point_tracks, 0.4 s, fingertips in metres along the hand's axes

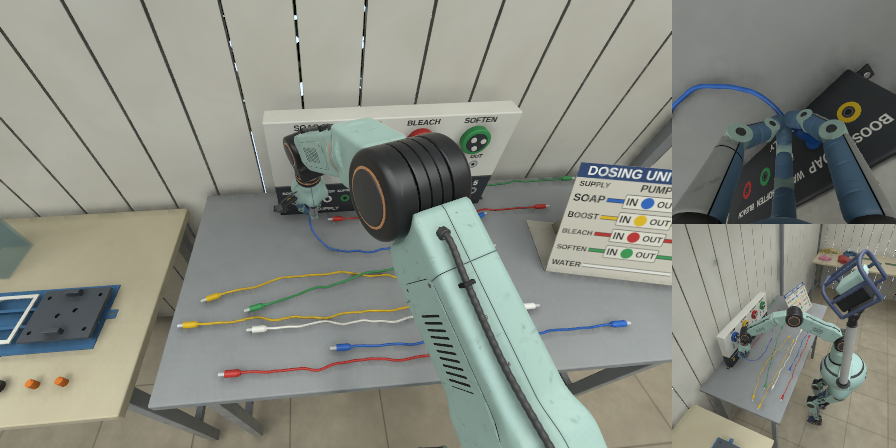R -69 -36 846, -2 48 88, -27 -85 46, 0, tips 0 -5 147, 10 2 146, -5 3 147. Base. Head -6 49. Camera 676, 0 -66 -75
0: (308.1, 184.6, 0.741)
1: (311.3, 213.0, 0.841)
2: (309.6, 207.1, 0.850)
3 thumb: (0.000, -0.005, 0.147)
4 index: (0.010, 0.002, 0.146)
5 middle: (-0.005, 0.003, 0.147)
base: (0.000, 0.000, 0.000)
head: (-0.102, 0.851)

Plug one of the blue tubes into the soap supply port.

0: (308.1, 184.9, 0.741)
1: (311.4, 213.6, 0.840)
2: (309.6, 207.2, 0.851)
3 thumb: (0.000, -0.017, 0.146)
4 index: (0.014, 0.008, 0.144)
5 middle: (-0.013, 0.008, 0.144)
